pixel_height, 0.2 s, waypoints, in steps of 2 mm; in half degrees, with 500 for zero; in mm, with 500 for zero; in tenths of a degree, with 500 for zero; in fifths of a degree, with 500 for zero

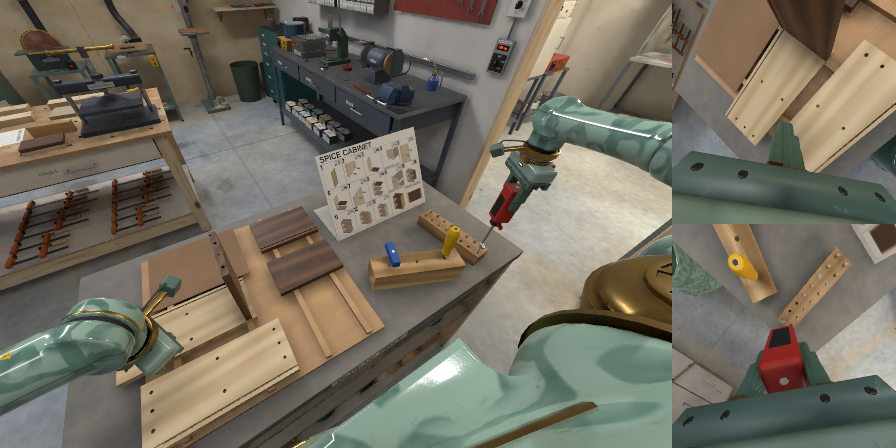R 450 428 516, 1 100 1, 2 -1 100, 42. L -325 506 193, -19 92 34, 79 35 -51, 0. Base. Head -30 45. Camera 1553, 0 71 71, 100 0 0

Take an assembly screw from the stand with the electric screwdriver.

R512193572500500500490 L166338523 B500500500 E501500
